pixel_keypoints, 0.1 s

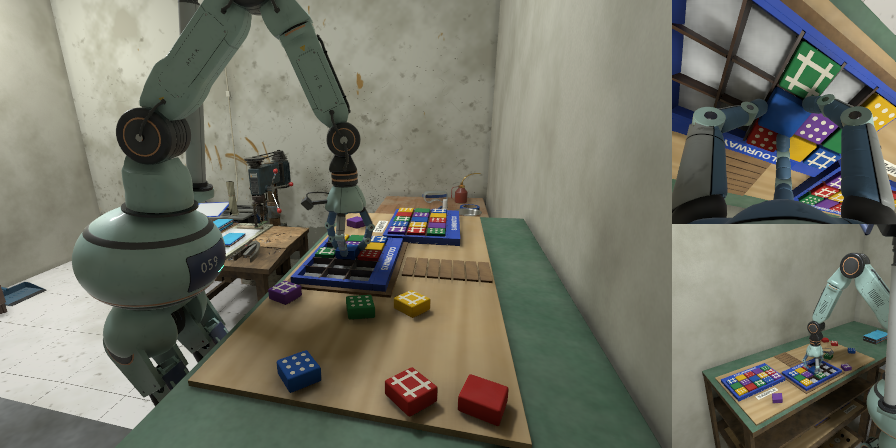R 27 53 901, 5 95 29, 28 -29 91, 48, tips 0 -30 145, 29 16 146, -29 15 146. Base. Camera 366, -5 -96 -29

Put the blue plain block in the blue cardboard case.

R508459500508539508513527493t500503500i494498499m506498499
